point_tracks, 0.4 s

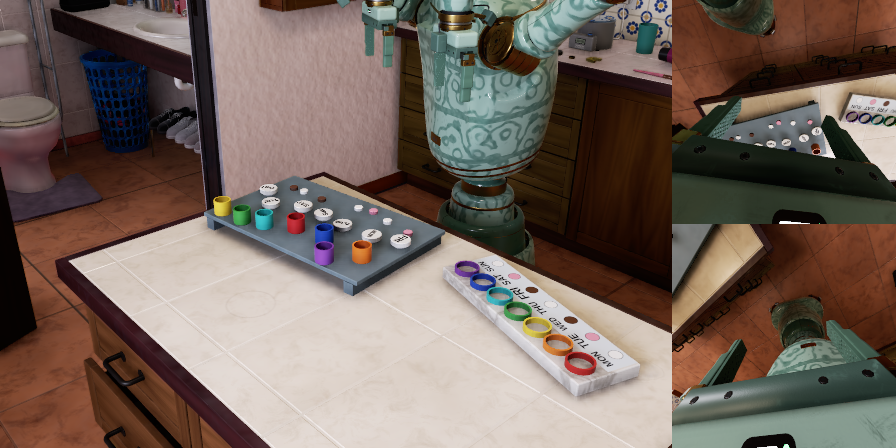R 101 -402 1757, 1 90 44, -30 -42 86, 110. L 236 -278 1498, 1 90 44, 30 42 -86, 110. Base. Camera 701, -1 -90 -44
0: (378.2, 3.4, 1.704)
1: (387.3, 61.3, 1.702)
2: (368.1, 49.1, 1.813)
10: (454.4, 27.1, 1.445)
11: (465.0, 95.4, 1.443)
12: (437.1, 78.8, 1.554)
base: (0.000, 0.000, 0.000)

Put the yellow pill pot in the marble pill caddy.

0: (378.0, 3.7, 1.703)
1: (387.1, 61.6, 1.701)
2: (367.9, 49.4, 1.812)
10: (454.2, 27.5, 1.445)
11: (464.9, 95.9, 1.442)
12: (436.9, 79.1, 1.553)
base: (0.032, 0.021, 0.013)
